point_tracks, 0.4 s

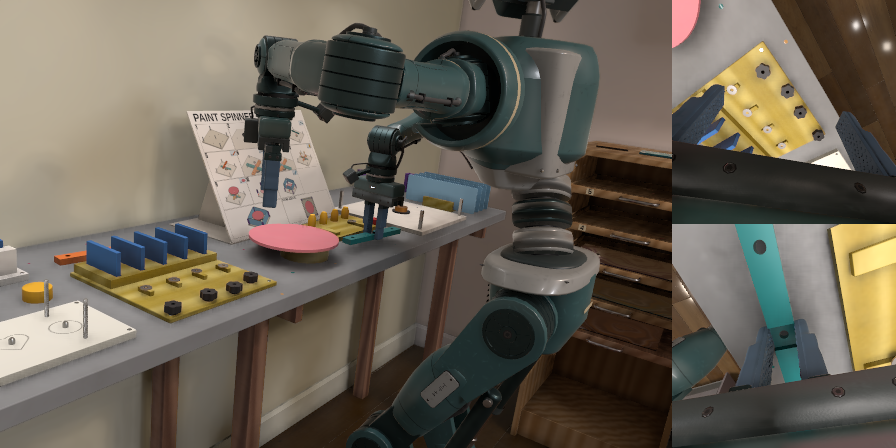R 84 19 1377, -11 96 26, -75 -25 62, 22. L -109 -53 982, -11 96 26, 14 27 -95, 110. Base. Camera 389, 10 -96 -25
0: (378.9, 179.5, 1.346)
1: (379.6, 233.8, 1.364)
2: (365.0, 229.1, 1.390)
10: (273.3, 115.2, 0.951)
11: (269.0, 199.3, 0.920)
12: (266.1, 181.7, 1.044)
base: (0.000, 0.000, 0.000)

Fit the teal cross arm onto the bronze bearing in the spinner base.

0: (388.8, 158.3, 1.412)
1: (388.1, 209.8, 1.433)
2: (377.1, 206.8, 1.452)
10: (273.4, 115.2, 0.951)
11: (269.0, 199.3, 0.920)
12: (266.1, 181.8, 1.044)
